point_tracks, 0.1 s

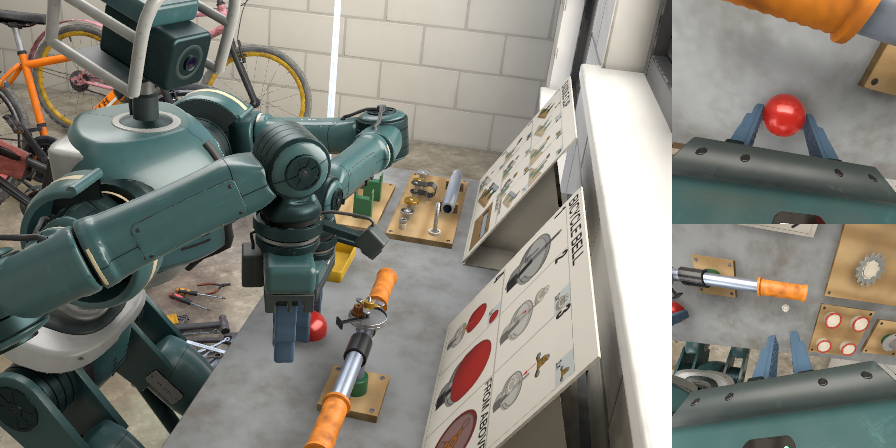R -56 126 822, -6 90 44, 12 44 -89, 18. L -42 147 1163, -6 90 43, -23 41 -88, 55. Base. Camera 656, 6 -90 -43
0: (286.6, 241.7, 0.770)
1: (281.4, 332.1, 0.839)
2: (283.5, 352.7, 0.805)
10: (311.2, 250.4, 1.111)
11: (300.4, 334.6, 1.130)
12: (313.6, 308.4, 1.196)
base: (0.000, 0.000, 0.000)

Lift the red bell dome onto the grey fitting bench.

10: (311.1, 251.6, 1.112)
11: (301.3, 333.9, 1.135)
12: (312.6, 311.2, 1.193)
